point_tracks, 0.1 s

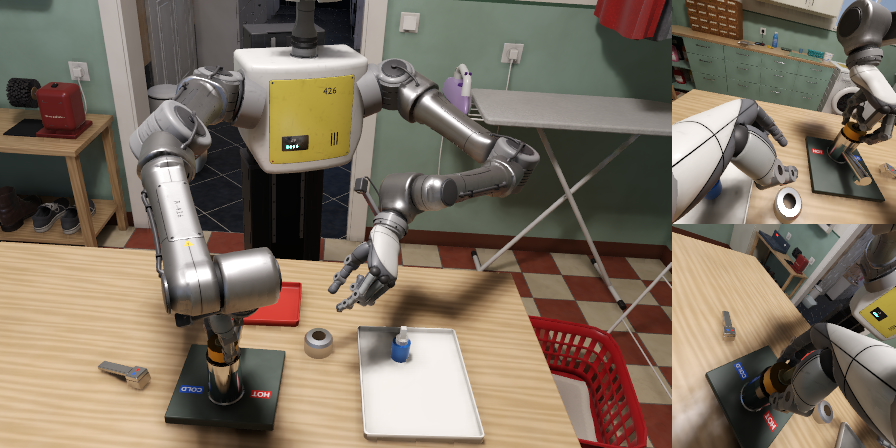R -184 194 888, -5 85 53, -43 -50 76, 41, tips 14 22 134, 26 79 135, 7 79 135, -11 44 69. L 5 128 979, -71 68 17, -30 -52 80, 20, tips 14 -25 134, 16 -76 136, 7 -47 80, -11 -43 71. Base. Camera 773, 6 -85 -52
0: (216.6, 284.2, 0.824)
1: (226.6, 355.5, 0.864)
2: (216.4, 330.5, 0.911)
3: (0.014, 0.022, 0.134)
4: (0.026, 0.079, 0.135)
5: (0.007, 0.079, 0.135)
6: (-0.011, 0.044, 0.069)
10: (386.9, 249.6, 0.958)
11: (334.6, 287.8, 0.995)
12: (341.4, 301.9, 0.963)
13: (0.014, -0.025, 0.134)
14: (0.016, -0.076, 0.136)
15: (0.007, -0.047, 0.080)
16: (-0.011, -0.043, 0.071)
base: (0.000, 0.000, 0.000)

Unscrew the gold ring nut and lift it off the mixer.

0: (217.9, 283.5, 0.824)
1: (231.8, 348.6, 0.877)
2: (212.0, 335.8, 0.898)
3: (0.018, 0.064, 0.119)
4: (0.023, 0.057, 0.129)
5: (0.006, 0.058, 0.128)
6: (-0.011, 0.044, 0.066)
10: (387.1, 249.4, 0.958)
11: (334.8, 287.7, 0.995)
12: (341.6, 301.7, 0.963)
13: (0.015, -0.026, 0.134)
15: (0.007, -0.047, 0.081)
16: (-0.011, -0.043, 0.072)
